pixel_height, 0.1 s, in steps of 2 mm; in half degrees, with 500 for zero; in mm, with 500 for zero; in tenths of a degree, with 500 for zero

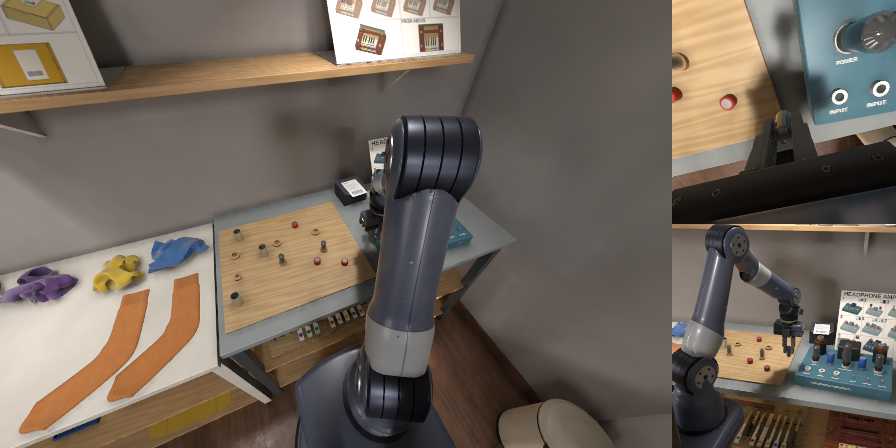R 132 587 507, -1 100 0, 93 1 38, 19. Base. Camera 1567, 0 72 70, 100 0 0

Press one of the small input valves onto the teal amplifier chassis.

R388232492501501499490 B500500500
